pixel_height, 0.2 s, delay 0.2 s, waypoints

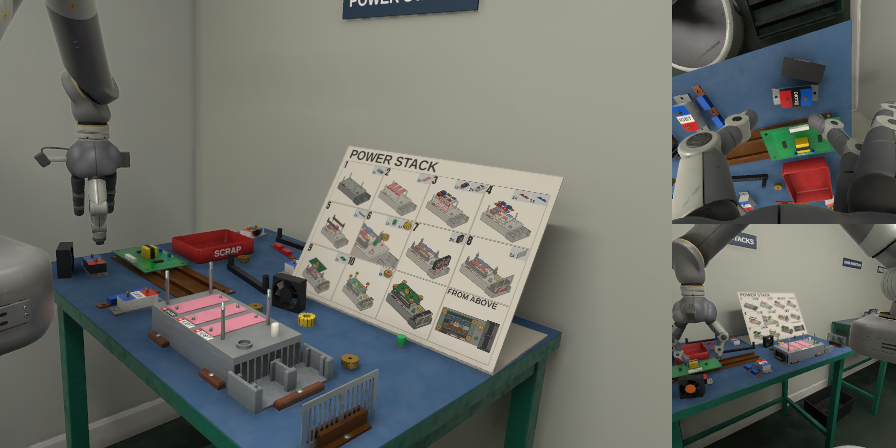R -464 289 1053, 1 100 -1, -44 1 90, 69, tips 0 -48 176, 30 122 160, 0 45 178, -30 124 157. Base. Camera 391, 1 24 97, 100 -6 0

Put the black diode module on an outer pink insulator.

R092240065501484501501t500501500i500504496m500500500r500501500 B501500500
